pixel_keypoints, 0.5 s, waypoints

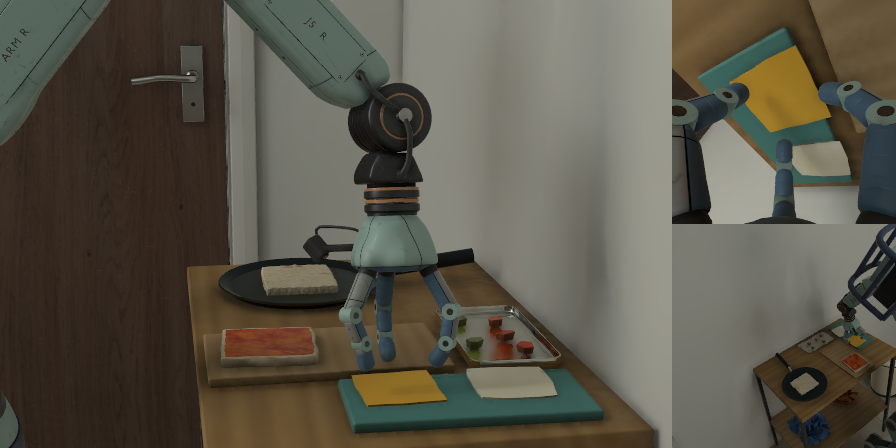R 66 139 1160, 3 100 1, 77 -3 64, 70, tips 0 -43 147, 37 21 147, -37 22 147. Base. Camera 457, 0 -97 -24

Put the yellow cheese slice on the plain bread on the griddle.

R554556508526727504589713507t500500500i502502500m500500500 B500500500
